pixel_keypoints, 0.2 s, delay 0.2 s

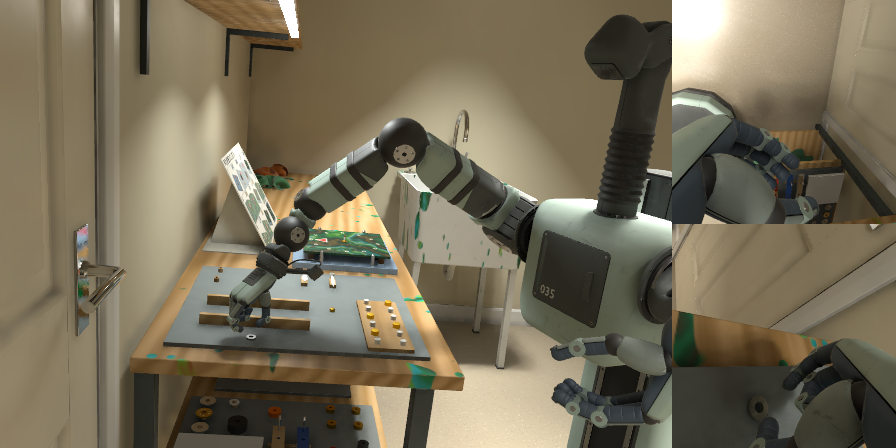R -166 202 1091, -10 97 24, -72 10 -68, 17, tips 14 19 91, 14 60 92, 5 37 62, -8 34 55. L 203 133 505, -84 3 54, -12 -99 -12, 25, tips 12 -21 105, 18 -58 106, 4 -58 106, -10 -58 102. Base. Camera 500, 9 -97 -24

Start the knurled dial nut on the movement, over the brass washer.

R418575501420660499407666502t500501500i500499500m500500500r500500500 L876748500726683500729762501t500500500i500500500m500500500
